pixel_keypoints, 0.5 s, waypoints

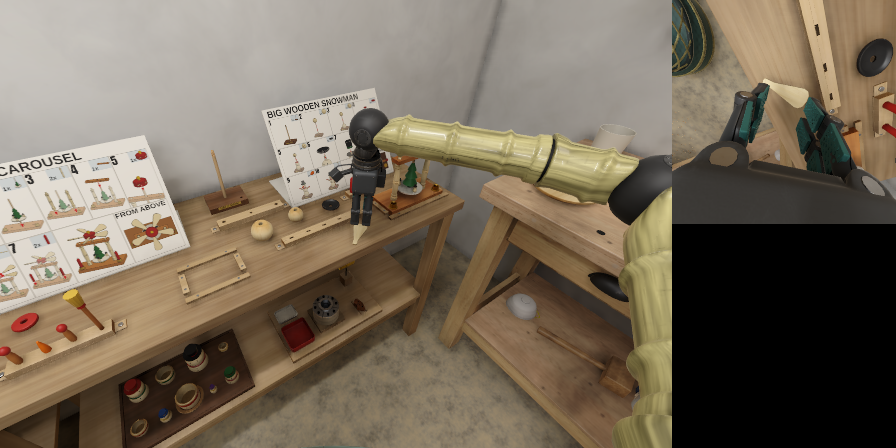R 67 -32 790, -2 73 69, 11 -68 72, 48. Base. Head 0 40. Camera 1393, 0 -76 -64

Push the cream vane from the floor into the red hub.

R528420527530490514518470511 B500500500
